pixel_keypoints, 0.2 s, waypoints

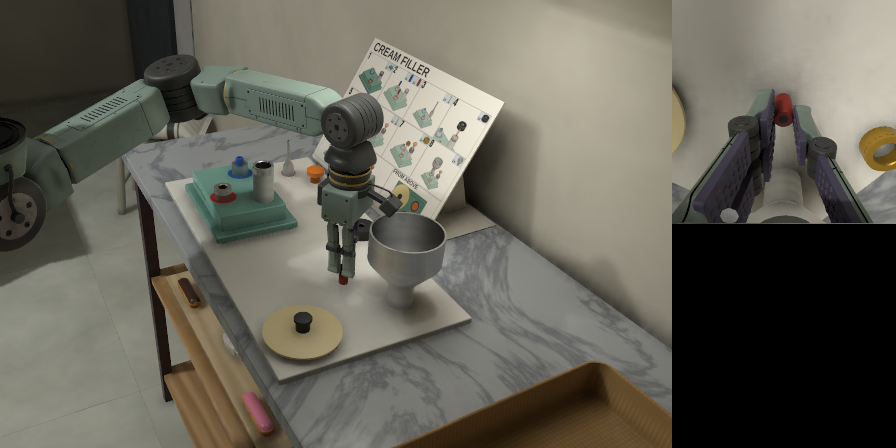R 15 61 1059, -3 85 52, 46 -45 77, 14. Camera 664, 5 -85 -53

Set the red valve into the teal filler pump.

R511451496504554498512541494
